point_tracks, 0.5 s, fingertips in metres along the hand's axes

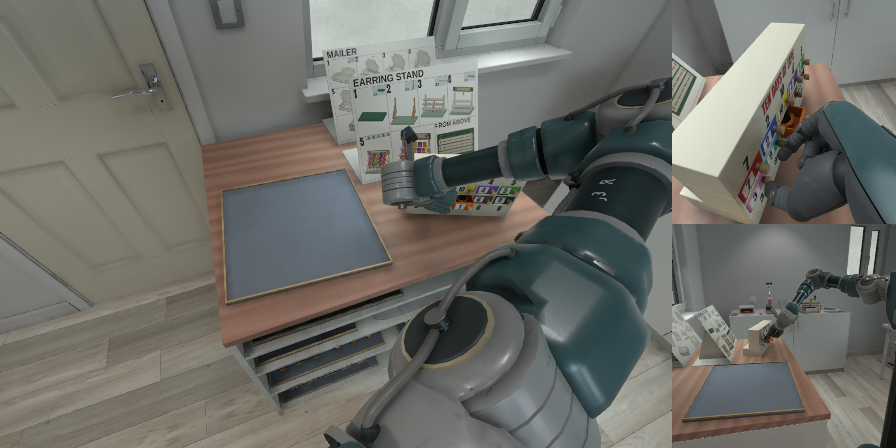R 229 -77 733, 3 4 100, 100 3 -3, 12, tips 15 27 124, 15 66 125, 7 43 74, -10 40 66, -21 39 60. Base. Head -50 48. Camera 1421, 0 -67 -74
0: (443.9, 183.6, 0.613)
1: (421.0, 191.7, 0.733)
2: (434.3, 192.1, 0.732)
3 thumb: (0.015, 0.027, 0.124)
4 index: (0.015, 0.066, 0.125)
5 middle: (0.007, 0.043, 0.074)
6 ring: (-0.010, 0.040, 0.066)
7 little: (-0.021, 0.039, 0.060)
base: (0.000, 0.000, 0.000)
head: (-0.872, 0.833)

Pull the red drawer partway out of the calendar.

0: (442.6, 181.3, 0.625)
1: (420.4, 189.6, 0.746)
2: (433.2, 190.0, 0.745)
3 thumb: (0.015, 0.028, 0.124)
5 middle: (0.006, 0.043, 0.073)
7 little: (-0.021, 0.039, 0.059)
